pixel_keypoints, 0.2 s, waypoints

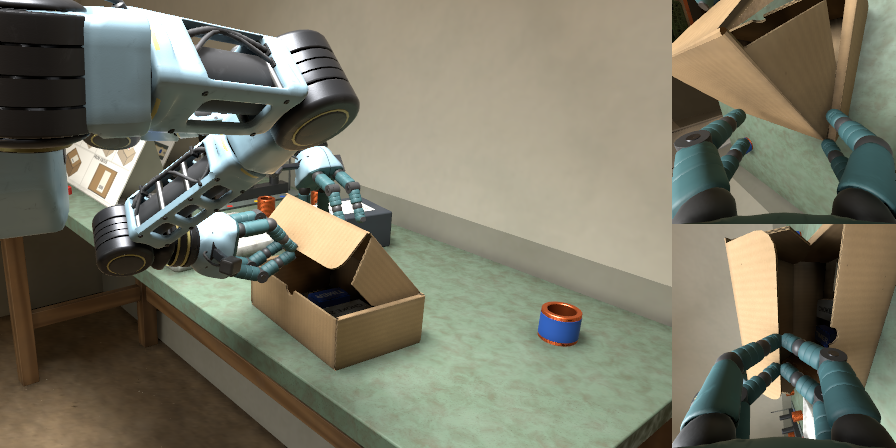R -78 34 906, 82 6 58, -22 95 20, 0, tips 19 -8 130, 19 4 131, -19 2 130, -19 -10 131. L -1 5 1030, 30 92 -24, -44 36 82, 83, tips 19 52 131, 19 -48 131, -19 -48 131, -19 52 131. Base. Camera 454, 4 -95 -32

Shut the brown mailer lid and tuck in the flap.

R367529503447525503445545502t500501499i500496498m500497499r500503498 L475414507488526493507500516t499485500i500523499m500523499r500477500 B500500500
